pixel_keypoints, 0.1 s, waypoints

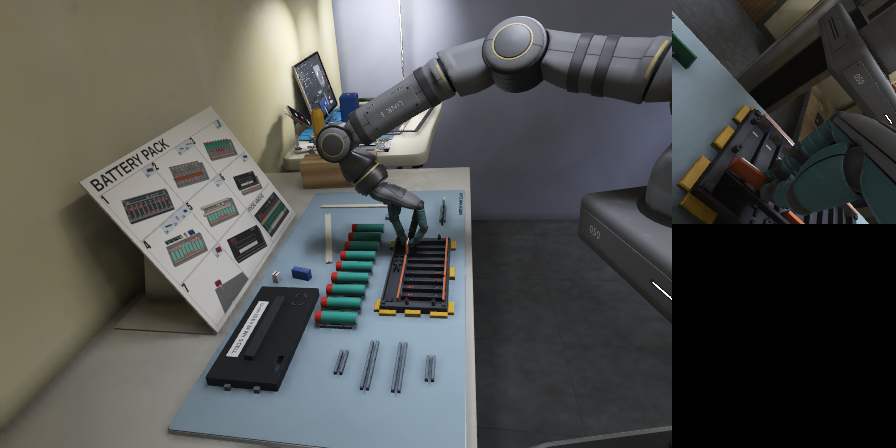R 132 27 892, 14 93 35, 93 -1 -36, 0, tips 12 32 105, 17 42 105, 4 45 105. Base. Camera 481, -12 -89 -45

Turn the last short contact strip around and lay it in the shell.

R564430502565523503576523502t503510497i500498499m500498499 B501499500
